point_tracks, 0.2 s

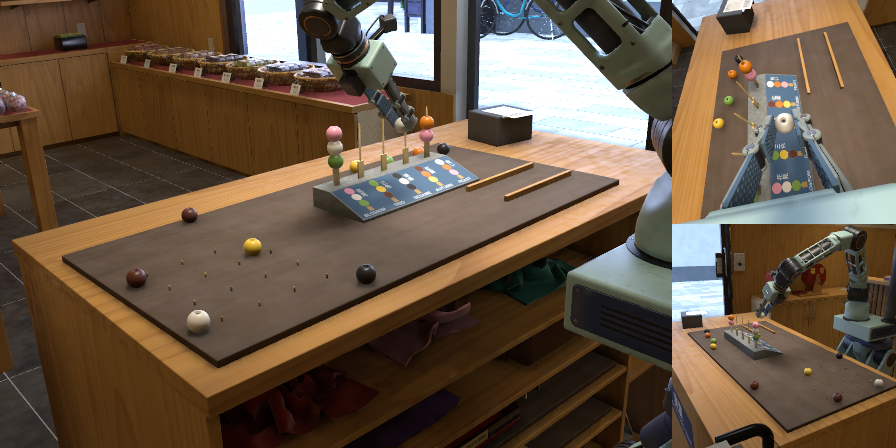R 118 -196 1332, 49 50 72, 74 21 -65, 26. Base. Camera 468, -5 -93 -35
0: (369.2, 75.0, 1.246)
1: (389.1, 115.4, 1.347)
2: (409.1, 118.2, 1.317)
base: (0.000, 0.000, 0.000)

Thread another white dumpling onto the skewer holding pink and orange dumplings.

0: (380.7, 63.4, 1.286)
1: (401.7, 103.5, 1.384)
2: (418.9, 105.9, 1.356)
